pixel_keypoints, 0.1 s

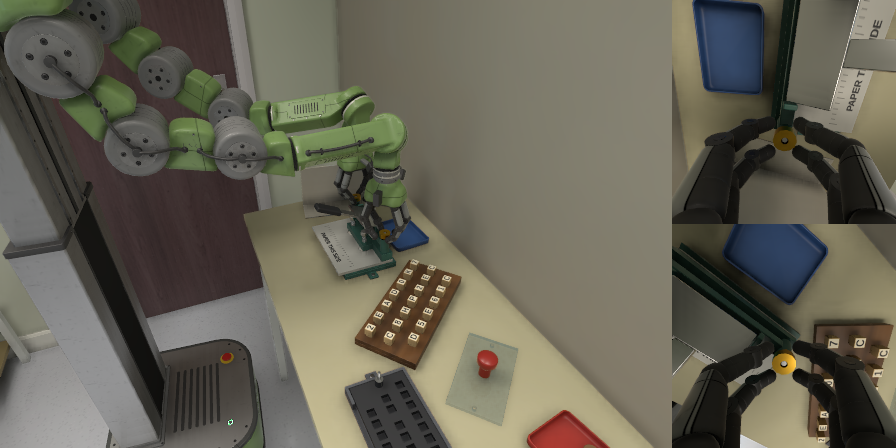R 118 20 1046, 4 83 56, 86 26 -44, 20, tips 18 -18 146, 18 18 146, -18 17 146, -18 -17 146. L 56 -78 1192, 4 82 57, -90 28 -34, 19, tips 19 18 147, 18 -18 147, -18 -17 147, -18 18 146. Base. Camera 1514, -4 -82 -57

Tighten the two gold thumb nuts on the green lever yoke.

R549447501541508499553513502t500504500i500496500m500495500r500504500 L519397500514458501523455498t500496500i500505500m500505500r500495500 B500500500
